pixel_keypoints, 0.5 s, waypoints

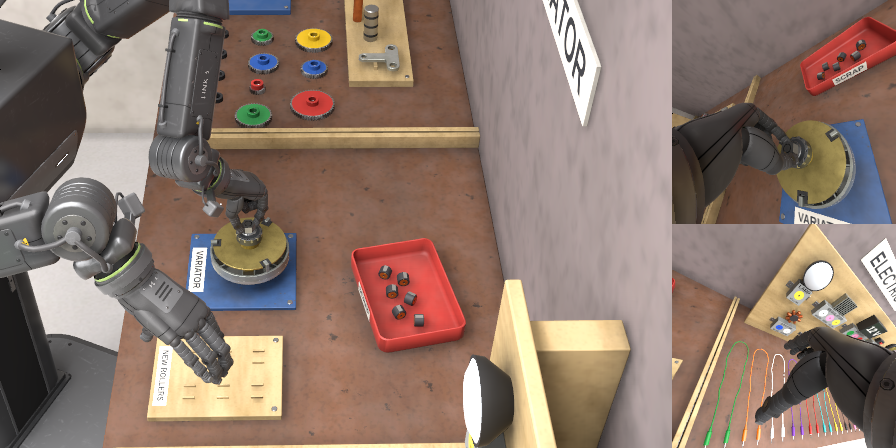R -168 139 1132, -2 71 70, 92 28 -27, 81, tips 13 -10 103, 18 89 104, 3 90 105, -11 90 102, -24 88 86. L -139 0 1603, -2 71 70, -83 38 -41, 6, tips 13 -26 105, 14 -52 106, 6 -36 58, -8 -34 52, -17 -32 47. Base. Camera 1235, 1 -71 -70

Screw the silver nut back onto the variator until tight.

R341574501312662501391704501 L409415500407495506416503494t501485495i502515495m500500496r500500497l500500497 B500500500
